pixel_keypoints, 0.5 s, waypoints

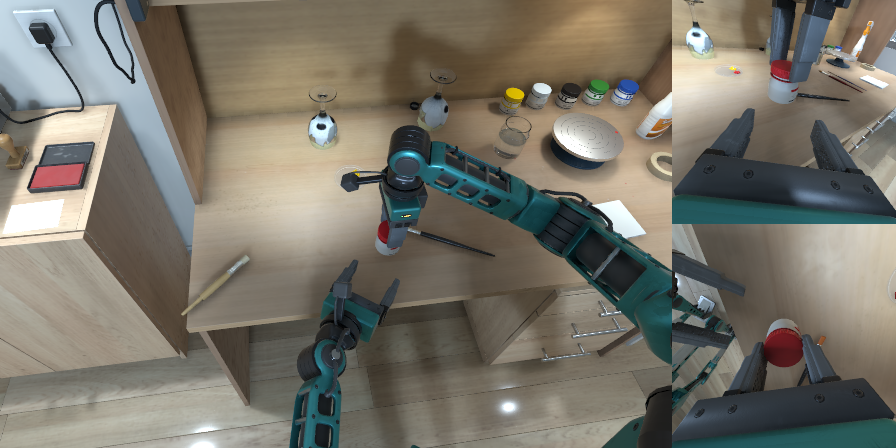R 107 11 816, -2 58 81, -14 -81 58, 48. L 71 103 806, 45 -53 72, 88 39 -26, 76. Camera 771, 2 -59 -81

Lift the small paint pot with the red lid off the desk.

R562459487557538491551501485 L509645500
